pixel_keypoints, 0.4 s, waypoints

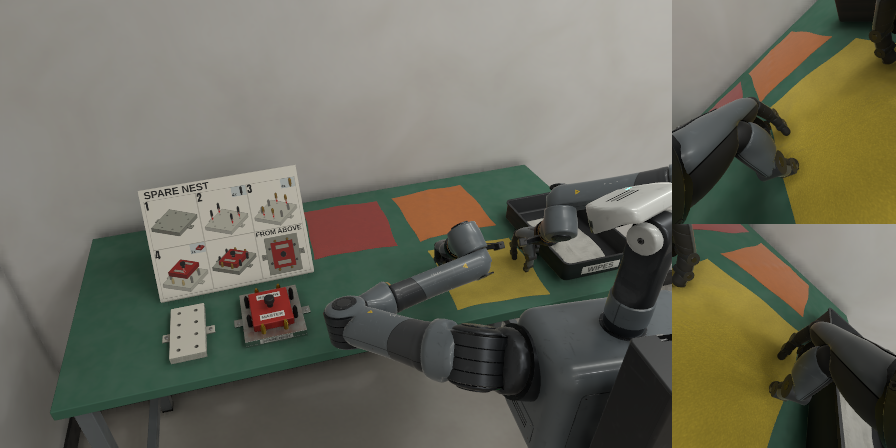R 511 101 1444, 6 81 58, -16 -57 81, 22, tips 17 21 124, 26 74 126, 6 44 75, -13 40 67. L 312 130 1423, 6 81 58, 17 57 -81, 23, tips 17 -20 124, 26 -75 125, 6 -44 75, -13 -40 67. Base. Camera 1778, -6 -82 -58

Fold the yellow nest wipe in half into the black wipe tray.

R690502500686559502681548498t500505500i500498499m500500501r500499500 L617518501615577503612565499t500493500i500502500m500500500r500500500 B500500500
